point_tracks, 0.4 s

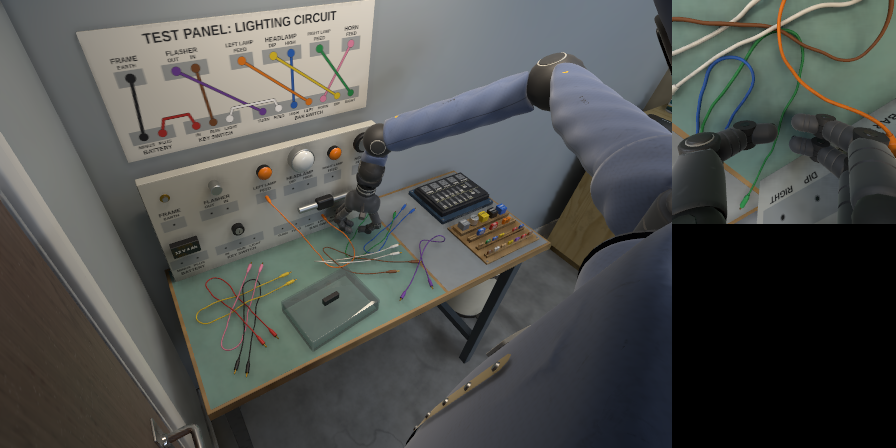R 64 20 1291, -15 68 72, -98 -21 0, 14, tips 0 -19 158, 15 18 160, -15 17 160. Base. Camera 912, 3 -74 -68
0: (360.8, 203.5, 1.205)
1: (358.8, 229.9, 1.291)
2: (349.0, 227.7, 1.291)
3: (0.000, -0.019, 0.158)
4: (0.015, 0.018, 0.160)
5: (-0.015, 0.017, 0.160)
base: (0.000, 0.000, 0.000)

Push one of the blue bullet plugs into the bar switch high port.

0: (360.5, 206.5, 1.215)
1: (359.2, 232.5, 1.302)
2: (349.5, 230.3, 1.303)
4: (0.015, 0.018, 0.161)
5: (-0.015, 0.018, 0.161)
